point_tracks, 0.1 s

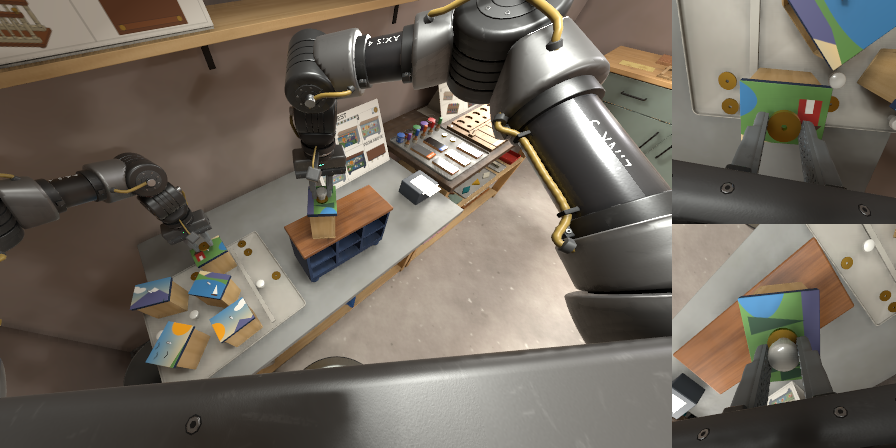R -37 -80 587, 0 59 81, -99 13 -10, 26. L -419 65 729, 0 59 81, -86 41 -30, 31. Base. Camera 795, 0 -59 -81
0: (317.8, 151.4, 0.490)
1: (329.5, 190.2, 0.589)
2: (311.4, 192.4, 0.584)
10: (181.2, 220.7, 0.632)
11: (193.3, 247.3, 0.721)
12: (210.0, 240.1, 0.736)
base: (0.000, 0.000, 0.000)

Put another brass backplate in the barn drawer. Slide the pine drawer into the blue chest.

0: (318.7, 152.0, 0.492)
1: (324.9, 192.6, 0.587)
2: (317.6, 190.5, 0.591)
10: (183.2, 222.5, 0.642)
11: (199.4, 246.4, 0.735)
12: (206.4, 243.4, 0.742)
